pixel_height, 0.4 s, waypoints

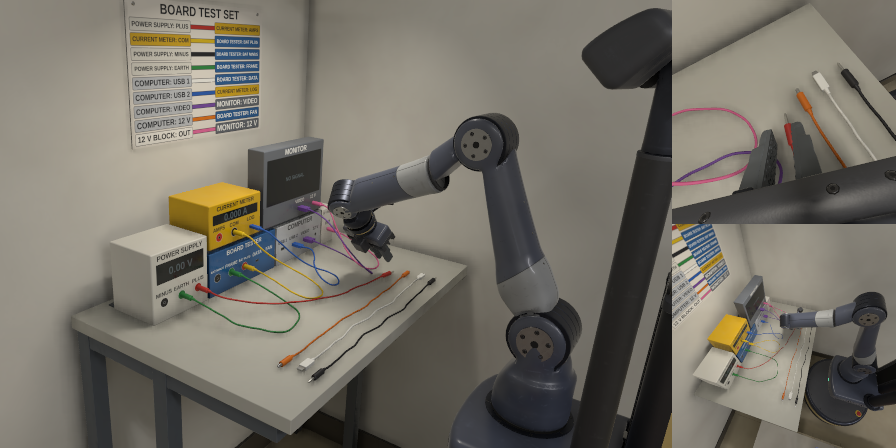R 145 506 1295, 47 74 48, 72 0 -70, 18. Base. Camera 569, 2 32 95, 100 -6 0

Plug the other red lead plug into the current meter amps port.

R384270016499500501500
